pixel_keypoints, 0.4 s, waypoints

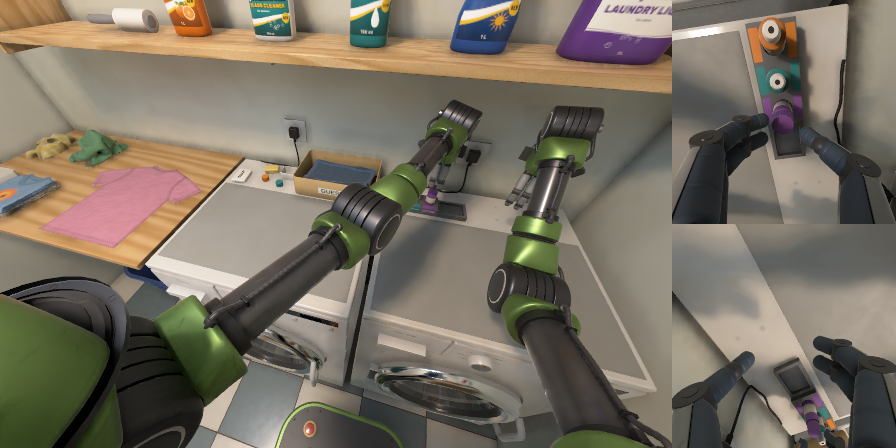R 507 -80 685, 0 69 73, -62 57 -54, 64, tips 0 -41 145, 12 40 146, -12 39 146. L 317 -132 767, 2 67 74, 47 -66 58, 33, tips 0 26 145, 12 -24 146, -12 -25 147. Base. Camera 583, 0 -69 -73

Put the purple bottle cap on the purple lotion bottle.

R705399500682444503675469497t500500500i500500500m500500500 L610395524599438517595449525t500500500i500500500m500500500 B500500500
